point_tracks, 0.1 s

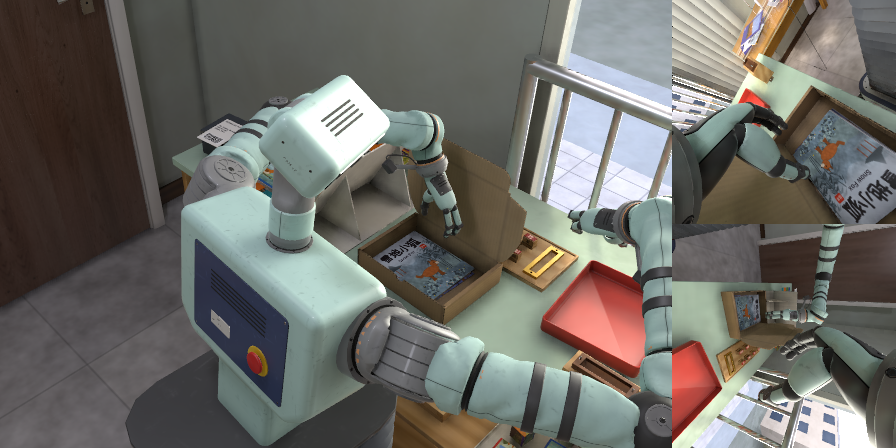R 438 18 1234, 38 24 90, -82 -36 44, 57, tips 13 5 105, 18 74 106, 3 75 105. L 209 -4 1549, -3 63 77, -62 -62 48, 58, tips 13 -4 105, 18 -74 105, 4 -75 105. Base. Camera 1139, 0 -77 -63
0: (595.2, 216.3, 1.127)
1: (623.1, 242.7, 1.217)
2: (577.2, 225.7, 1.251)
3: (0.013, 0.005, 0.105)
4: (0.018, 0.074, 0.106)
5: (0.003, 0.075, 0.105)
10: (444.4, 181.9, 1.456)
11: (423.1, 209.3, 1.568)
12: (448.9, 232.8, 1.530)
13: (0.013, -0.004, 0.105)
14: (0.018, -0.074, 0.105)
15: (0.004, -0.075, 0.105)
base: (0.000, 0.000, 0.000)

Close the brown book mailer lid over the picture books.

0: (572.1, 198.1, 1.173)
1: (596.9, 226.4, 1.267)
2: (552.2, 212.5, 1.298)
3: (0.013, 0.004, 0.105)
10: (425.4, 157.6, 1.446)
11: (412.3, 187.1, 1.560)
12: (435.9, 209.9, 1.516)
15: (0.004, -0.076, 0.105)
